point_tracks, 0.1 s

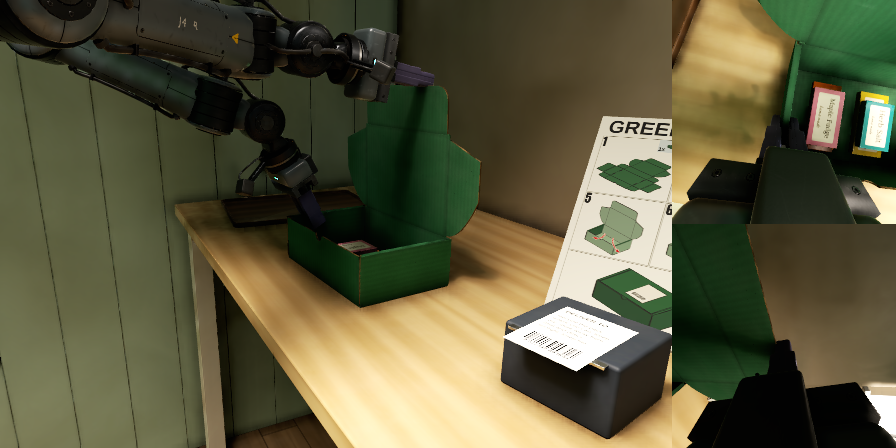R 133 -223 793, 86 5 51, 17 -97 -18, 0. L -41 -11 959, 41 78 46, 48 24 -84, 12. Base. Camera 322, 0 -96 -28
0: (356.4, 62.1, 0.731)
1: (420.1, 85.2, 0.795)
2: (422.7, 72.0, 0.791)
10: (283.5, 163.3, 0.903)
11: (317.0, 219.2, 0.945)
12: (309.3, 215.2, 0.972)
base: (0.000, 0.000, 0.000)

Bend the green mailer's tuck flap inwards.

0: (340.0, 71.5, 0.722)
1: (405.6, 94.9, 0.786)
2: (408.2, 81.5, 0.782)
10: (283.6, 164.4, 0.904)
11: (315.6, 219.5, 0.951)
12: (310.6, 217.0, 0.968)
